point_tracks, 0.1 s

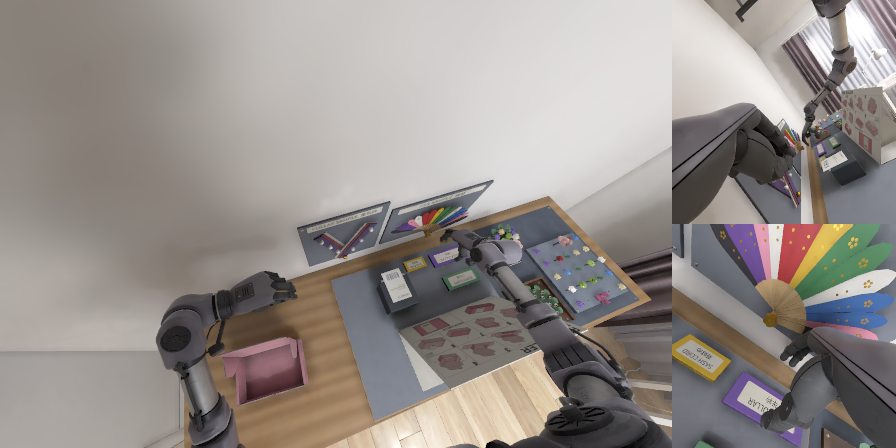R 458 99 896, -1 49 87, -31 -83 47, 76, tips 15 1 124, 25 92 125, 5 93 125, -11 40 66, -27 37 60. L -116 184 572, 58 21 78, -72 58 38, 0, tips 15 -44 122, 21 -53 126, 5 -49 125, -12 -41 60, -27 -39 55. Base. Camera 1722, 0 -49 -87
0: (464.8, 234.2, 0.792)
1: (456.2, 258.5, 0.874)
2: (442.9, 237.4, 0.919)
3: (0.015, 0.001, 0.124)
4: (0.025, 0.092, 0.125)
5: (0.005, 0.093, 0.125)
6: (-0.011, 0.040, 0.066)
7: (-0.027, 0.037, 0.060)
10: (247.7, 297.2, 0.478)
11: (286.9, 296.8, 0.576)
12: (292.0, 293.3, 0.568)
13: (0.015, -0.044, 0.122)
14: (0.021, -0.053, 0.126)
15: (0.005, -0.049, 0.125)
16: (-0.012, -0.041, 0.060)
17: (-0.027, -0.039, 0.055)
base: (0.000, 0.000, 0.000)

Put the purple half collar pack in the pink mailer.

0: (466.9, 236.2, 0.826)
1: (458.7, 259.5, 0.907)
2: (445.6, 238.8, 0.953)
4: (0.025, 0.093, 0.125)
6: (-0.011, 0.040, 0.065)
7: (-0.027, 0.037, 0.059)
10: (247.6, 297.2, 0.478)
11: (286.9, 296.8, 0.576)
12: (291.9, 293.3, 0.568)
13: (0.014, -0.044, 0.123)
14: (0.021, -0.052, 0.125)
15: (0.005, -0.048, 0.124)
16: (-0.011, -0.041, 0.060)
17: (-0.027, -0.038, 0.054)
